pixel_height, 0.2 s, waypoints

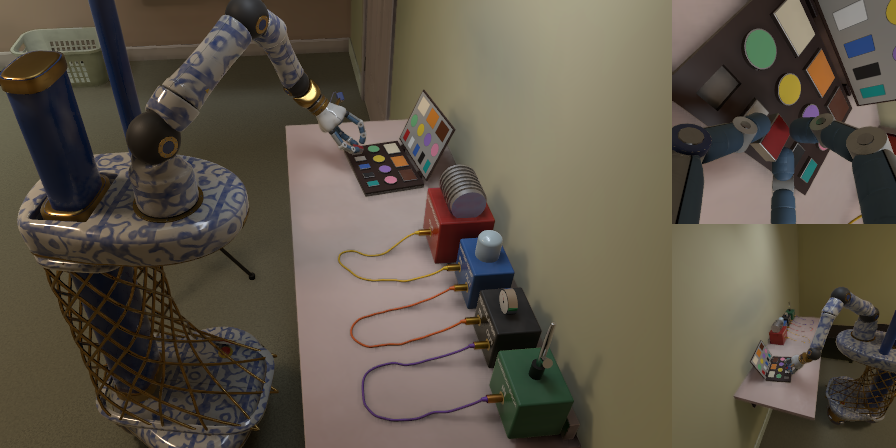R 61 930 1462, 69 72 -8, 41 -48 -78, 20, tips 0 -20 146, 12 7 144, -17 9 146. Base. Camera 1002, 0 65 76, 100 0 0

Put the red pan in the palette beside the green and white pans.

R356140059500493502485t500503499i500500500m503495498
